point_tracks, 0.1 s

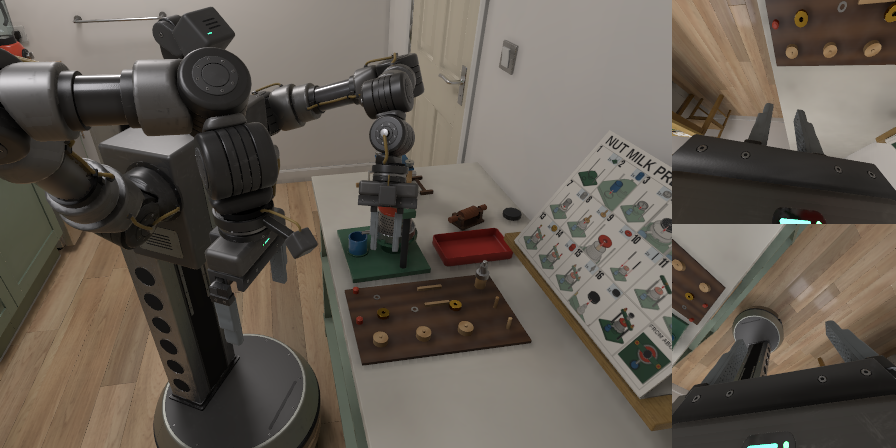R -103 104 602, 2 83 56, -37 53 -76, 110. L 94 40 880, -6 100 7, 99 7 -14, 30. Base. Camera 768, -2 -83 -56
0: (245.7, 227.2, 0.535)
1: (279.8, 271.3, 0.652)
2: (231.0, 336.6, 0.553)
10: (388.1, 181.5, 0.872)
11: (396.7, 244.4, 0.877)
12: (370.6, 242.3, 0.884)
base: (0.000, 0.000, 0.000)

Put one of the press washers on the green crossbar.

0: (245.9, 227.4, 0.535)
1: (280.0, 271.5, 0.652)
2: (231.1, 336.7, 0.553)
10: (385.5, 197.7, 0.903)
11: (394.3, 256.4, 0.926)
12: (369.6, 254.5, 0.933)
